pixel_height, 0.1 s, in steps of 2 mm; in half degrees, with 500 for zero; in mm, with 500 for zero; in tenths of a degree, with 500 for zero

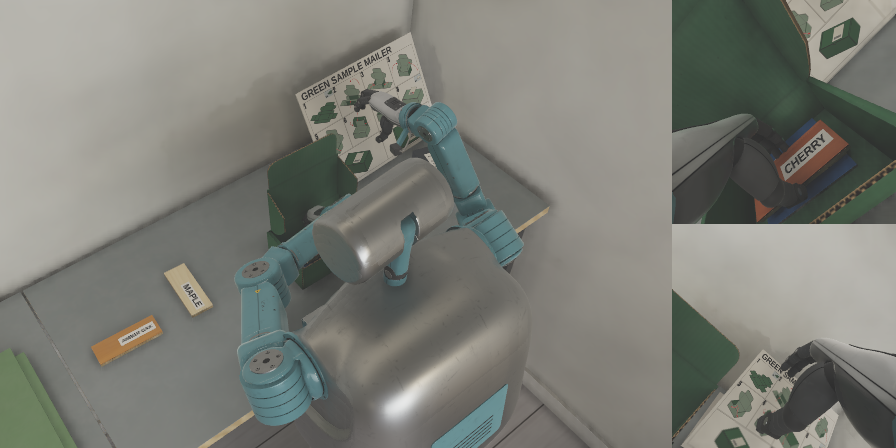R 89 1051 1230, -30 87 39, -53 -50 69, 72, tips 15 4 124, 21 90 125, 4 90 126. L -20 1320 1100, 0 100 0, 63 0 -78, 49, tips 15 -12 124, 20 -76 125, 4 -76 125. Base. Camera 2181, 1 75 66, 100 -1 0

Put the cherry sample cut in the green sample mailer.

R369122565t500500500i500500500m500500500 L322239428500500500485t500475496i500516497m500509498 B500500500
